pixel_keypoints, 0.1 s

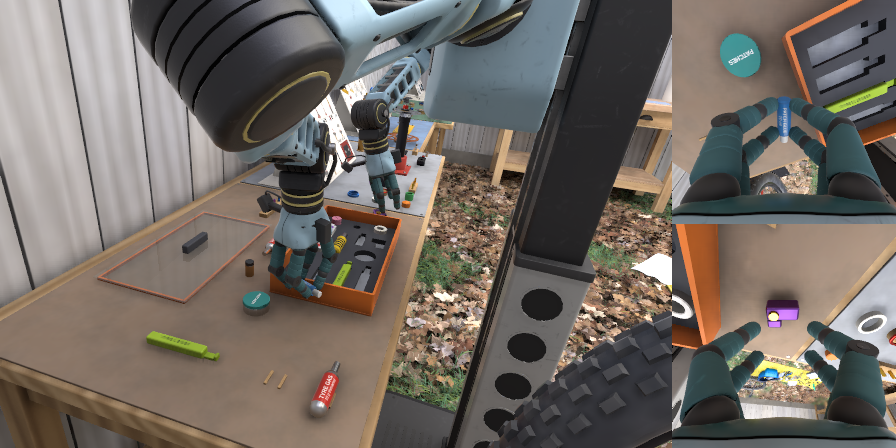R 127 -58 1034, 23 87 44, -10 -43 90, 48, tips 19 -32 131, 19 32 131, -19 32 131, -19 -32 131. L -51 91 651, -3 87 49, 64 -36 68, 10, tips 18 13 131, 19 -13 132, -19 -13 131, -19 13 131. Base. Camera 422, 8 -90 -42

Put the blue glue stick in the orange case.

R541397500552473497546456503i500501500m500499500r500501500 L485456561484547554480556561t500491497i500515493m500512495r500488495 B500500500
